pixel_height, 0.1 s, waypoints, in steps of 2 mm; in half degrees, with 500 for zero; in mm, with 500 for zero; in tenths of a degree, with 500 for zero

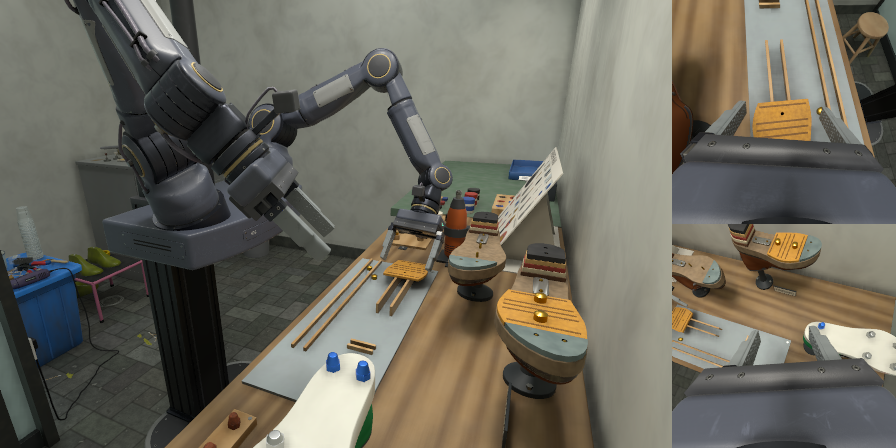R -23 182 477, 67 74 -3, -5 0 -100, 70. L 160 402 888, -39 74 -55, -81 0 58, 107. Base. Camera 1249, -1 33 94, 100 2 0

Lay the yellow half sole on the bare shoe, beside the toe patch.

R320236533 L405262420501499500501 B500500500
